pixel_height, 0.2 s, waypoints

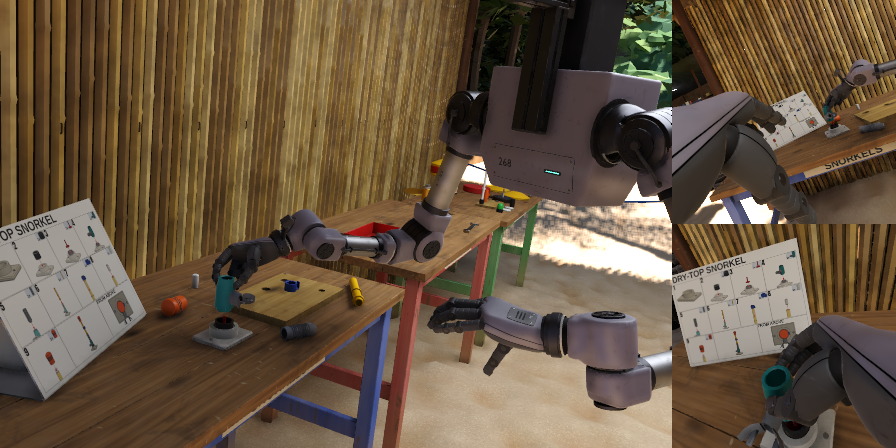R -190 452 1308, -30 65 -70, -93 -2 38, 32, tips 15 22 124, 22 69 125, 5 70 125, -12 43 56, -28 40 50. L 253 385 939, -50 75 44, 75 62 -21, 96, tips 15 12 123, 26 -105 124, 5 -106 125, -16 -106 122, -40 -102 103. Base. Camera 587, 2 22 97, 99 -11 0

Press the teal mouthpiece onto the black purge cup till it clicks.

R227280134500500500485t502520495i499490497m500491497r500500500l500500500 L464341202 B500500500
